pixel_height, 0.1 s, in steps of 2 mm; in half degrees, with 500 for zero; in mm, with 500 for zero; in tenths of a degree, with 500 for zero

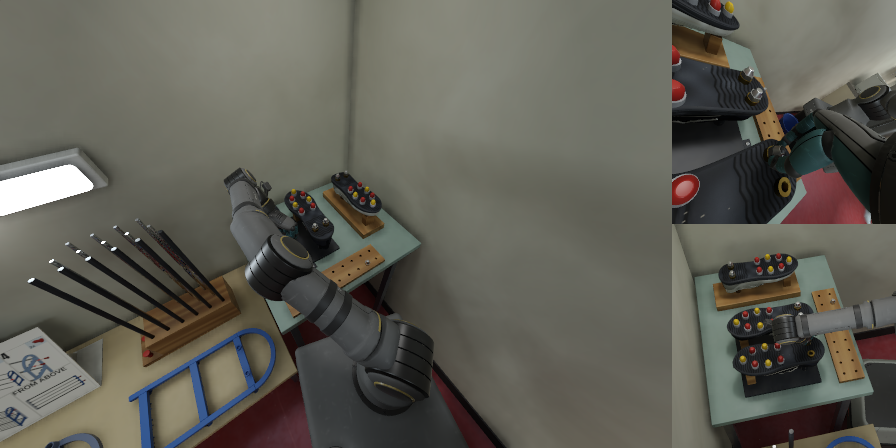R -146 553 435, -1 100 1, 92 1 -40, 6, tips 13 27 104, 13 54 106, 5 38 52. Base. Camera 1490, 0 75 66, 100 0 0

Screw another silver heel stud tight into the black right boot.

R288237468499502500502t501498500i500501500m500500501 B500500500
